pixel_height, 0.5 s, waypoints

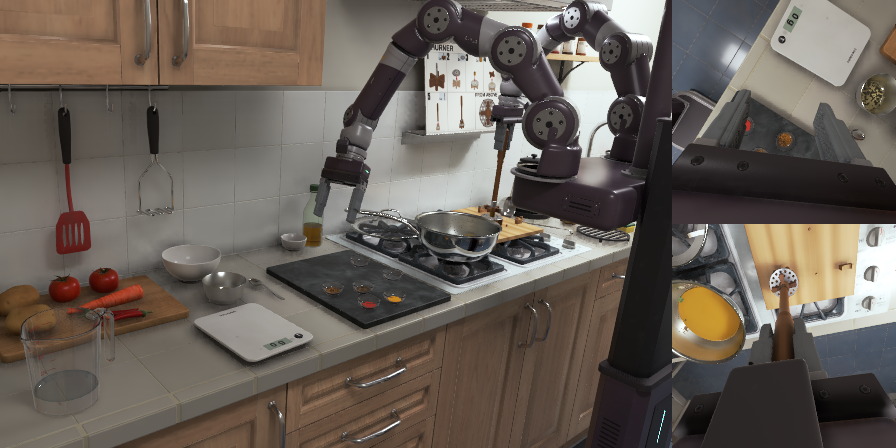R 530 274 1855, -2 100 2, 79 0 61, 23. L 20 364 1288, -21 89 -40, -89 0 46, 70. Base. Camera 603, 2 29 96, 100 -6 0

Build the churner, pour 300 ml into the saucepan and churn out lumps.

R501145329500500500477 L334213238 B500500500
